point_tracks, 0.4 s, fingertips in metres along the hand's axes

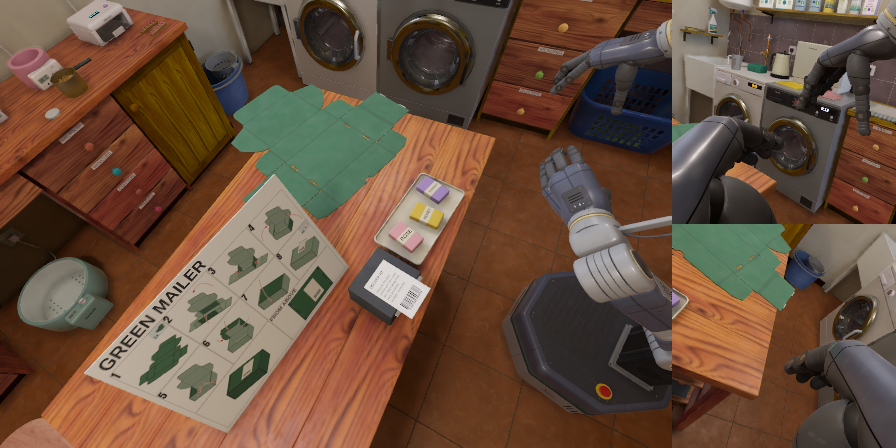R 511 -258 653, 10 49 87, -75 -53 39, 96, tips 15 -12 123, 21 106 124, 4 106 125, -13 107 122, -28 104 102. L 469 -88 597, 65 -25 72, 49 86 -14, 96, tips 15 12 123, 21 -106 124, 4 -106 125, -13 -107 122, -28 -104 102. Base. Camera 1550, -10 -49 -87
0: (625.1, 38.7, 0.549)
1: (615.9, 107.8, 0.630)
2: (555.9, 86.3, 0.675)
3 thumb: (0.015, -0.012, 0.123)
4 index: (0.021, 0.106, 0.124)
5 middle: (0.004, 0.106, 0.125)
6 ring: (-0.013, 0.107, 0.122)
7 little: (-0.028, 0.104, 0.102)
10: (579.6, 187.1, 0.511)
11: (604.7, 202.4, 0.589)
12: (567.1, 150.4, 0.606)
13 thumb: (0.015, 0.012, 0.123)
14 index: (0.021, -0.106, 0.124)
15 middle: (0.004, -0.106, 0.125)
16 ring: (-0.013, -0.107, 0.122)
17 little: (-0.028, -0.104, 0.102)
base: (0.000, 0.000, 0.000)

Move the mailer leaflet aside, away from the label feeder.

0: (625.1, 38.9, 0.549)
1: (615.9, 108.0, 0.630)
2: (555.9, 86.5, 0.675)
10: (577.6, 188.2, 0.505)
11: (595.2, 214.9, 0.588)
12: (557.4, 162.9, 0.615)
